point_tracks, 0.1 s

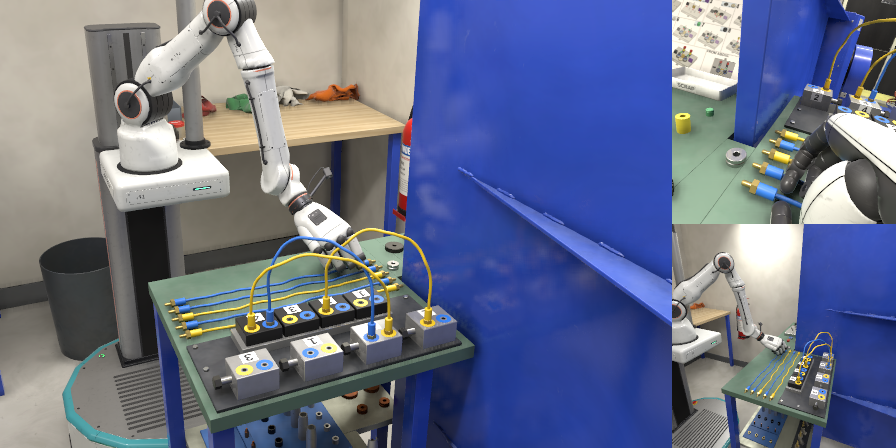R 49 108 1682, 44 80 41, 43 21 -88, 3, tips 25 48 155, 26 82 157, 9 62 105, -14 57 93, -30 55 84. Base. Camera 787, 2 -91 -41
0: (333.2, 228.0, 1.633)
1: (352.7, 265.0, 1.692)
2: (356.9, 267.4, 1.672)
3: (0.025, 0.048, 0.155)
4: (0.026, 0.082, 0.157)
5: (0.009, 0.062, 0.105)
6: (-0.014, 0.057, 0.093)
7: (-0.030, 0.055, 0.084)
base: (0.000, 0.000, 0.000)

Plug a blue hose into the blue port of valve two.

0: (333.0, 229.4, 1.635)
1: (352.7, 266.5, 1.693)
2: (356.4, 268.6, 1.675)
3: (0.025, 0.051, 0.155)
4: (0.027, 0.077, 0.157)
6: (-0.014, 0.058, 0.093)
